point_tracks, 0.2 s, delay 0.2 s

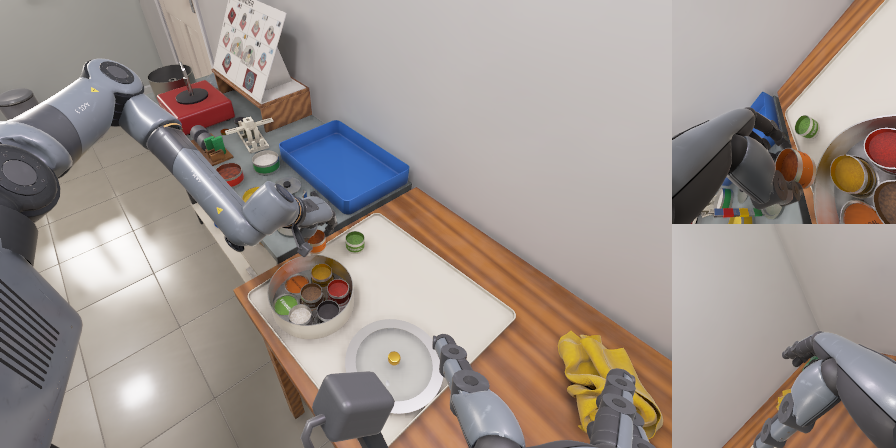R 141 110 281, 32 -30 90, 94 21 -26, 96, tips 17 -13 122, 29 106 123, 6 107 125, -18 107 121. L -47 27 863, -10 54 84, -72 55 -43, 27, tips 16 -16 124, 26 -74 125, 6 -44 64, -13 -42 57. Base. Camera 1543, -5 -71 -70
0: (560.2, 543.8, 0.173)
1: (445.8, 348.4, 0.296)
2: (614.2, 398.1, 0.266)
3: (0.017, -0.013, 0.122)
4: (0.029, 0.106, 0.123)
5: (0.006, 0.107, 0.125)
6: (-0.018, 0.107, 0.121)
10: (317.8, 204.5, 0.762)
11: (306.8, 240.6, 0.853)
12: (322.0, 229.2, 0.873)
13: (0.016, -0.016, 0.124)
14: (0.026, -0.074, 0.125)
15: (0.006, -0.044, 0.064)
16: (-0.013, -0.042, 0.057)
base: (0.000, 0.000, 0.000)

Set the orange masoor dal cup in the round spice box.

0: (560.6, 544.0, 0.173)
1: (446.1, 348.5, 0.296)
2: (614.6, 398.3, 0.266)
10: (293.7, 220.9, 0.737)
11: (285.9, 256.4, 0.826)
12: (294.9, 246.8, 0.843)
13: (0.018, -0.028, 0.122)
14: (0.025, -0.061, 0.122)
16: (-0.013, -0.042, 0.058)
